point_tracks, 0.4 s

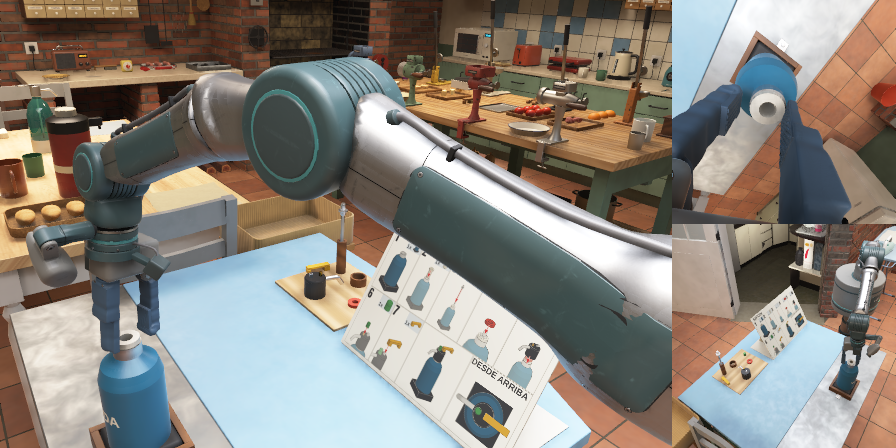R -317 166 771, -11 95 29, -58 17 -80, 47. Base. Camera 1496, 3 -92 -40
0: (112.3, 261.4, 0.736)
1: (133.4, 331.7, 0.798)
2: (90.8, 348.0, 0.744)
base: (0.000, 0.000, 0.000)

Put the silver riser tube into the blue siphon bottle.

0: (107.6, 240.7, 0.719)
1: (121.6, 316.8, 0.771)
2: (93.4, 326.6, 0.736)
